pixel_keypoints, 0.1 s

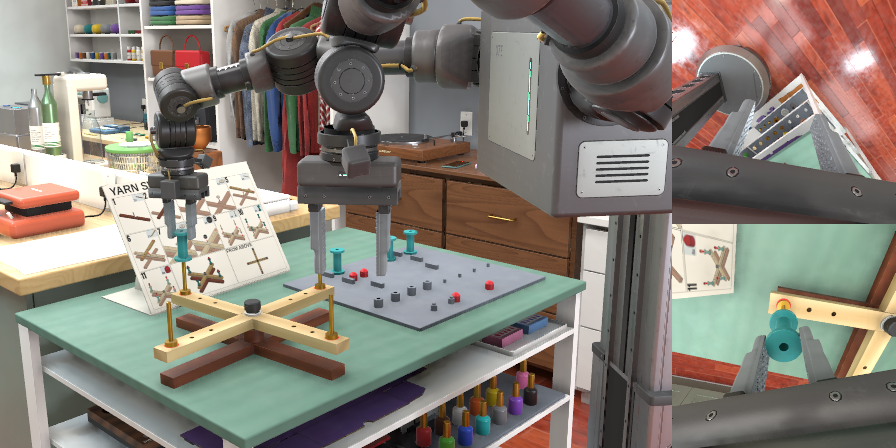R -309 17 1615, 2 97 24, 96 5 -28, 32. L 17 44 923, 1 97 24, -99 -3 16, 60. Base. Camera 600, -1 -97 -24

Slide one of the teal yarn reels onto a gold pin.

R342428501341514498351515504 L513402500 B500500500
